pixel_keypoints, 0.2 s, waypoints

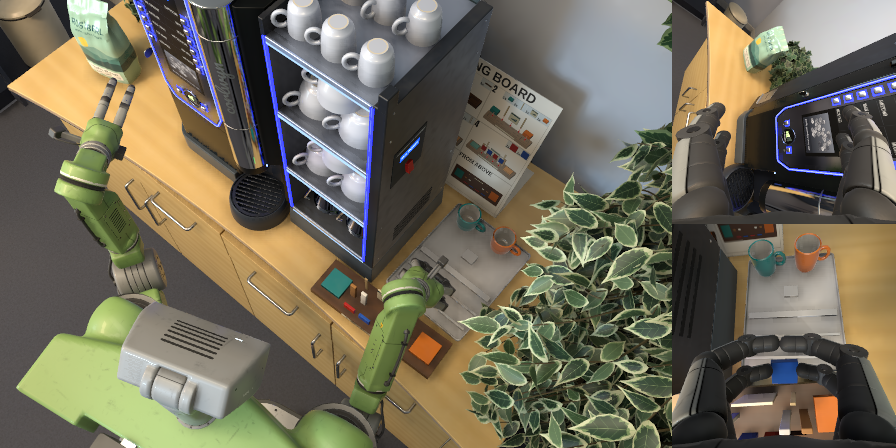R 225 131 1448, 37 -7 92, 74 62 -25, 0, tips 19 -11 127, 18 4 125, -18 21 130, -18 -21 131. L -468 -223 1300, -8 -60 80, 45 -74 -51, 126, tips 18 74 147, 18 -74 147, -18 -74 147, -18 74 147. Base. Camera 1493, -2 -45 -89

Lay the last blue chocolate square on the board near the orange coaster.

R566630489581600486588609486t500502500i500498499m500487494r500513494 L264382500286295500268381500 B500500500
